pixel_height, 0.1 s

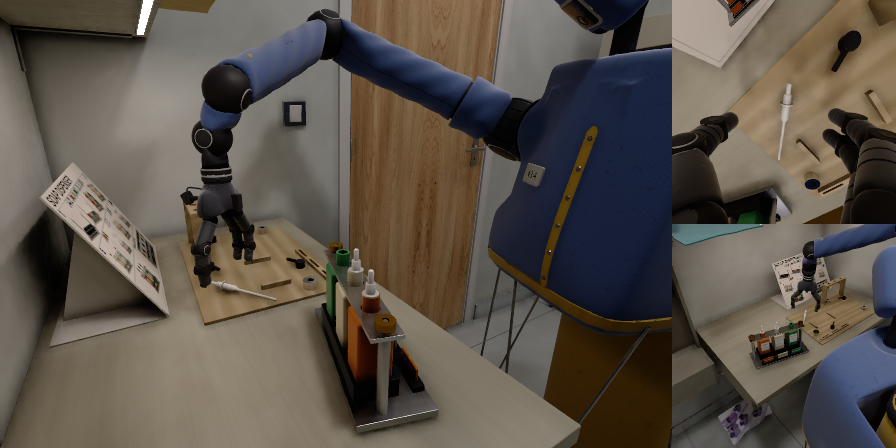R -238 323 711, 1 100 -4, 29 4 96, 117, tips 0 -73 177, 15 68 178, -15 66 178. Base. Camera 401, 0 31 95, 100 0 0

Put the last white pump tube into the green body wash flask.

R222263073502486501483t500507500i500488500m500487500 B500500500
